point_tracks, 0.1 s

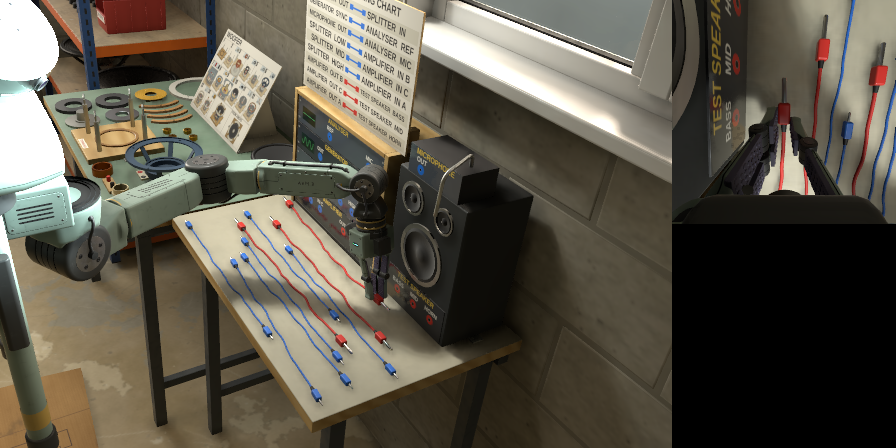R 84 145 1502, 6 93 36, -83 25 -50, 14. Base. Camera 954, 7 -85 -52
0: (370.9, 238.5, 1.459)
1: (379.4, 286.6, 1.510)
2: (367.1, 291.1, 1.493)
base: (0.000, 0.000, 0.000)

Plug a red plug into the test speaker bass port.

0: (369.0, 237.0, 1.452)
1: (376.2, 285.1, 1.504)
2: (369.7, 288.6, 1.492)
